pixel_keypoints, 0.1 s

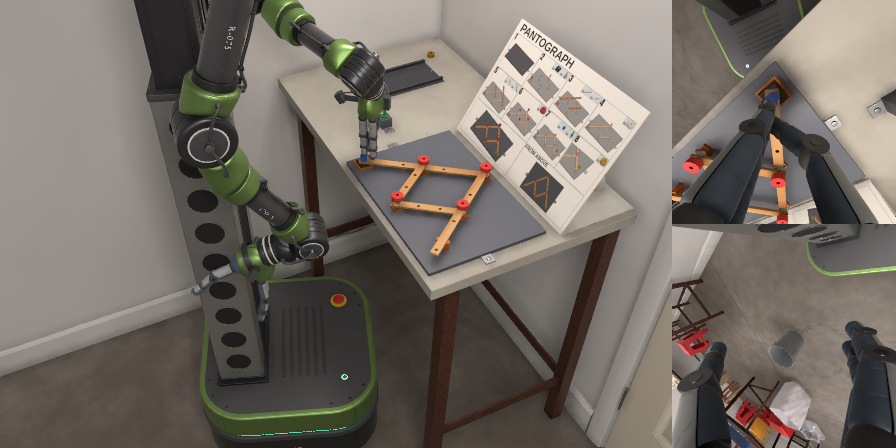R -222 162 1519, -48 73 49, 88 36 33, 126, tips 0 -75 146, 12 74 147, -12 74 147. L 82 -186 1657, 2 75 66, 36 -62 69, 0, tips 0 -16 141, 12 -18 157, -12 -20 158. Base. Camera 1869, -4 -73 -69

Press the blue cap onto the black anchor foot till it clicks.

R420553500363595500426629500 L534311500536372501533380502t500483485i500512497m500503500 B500500500
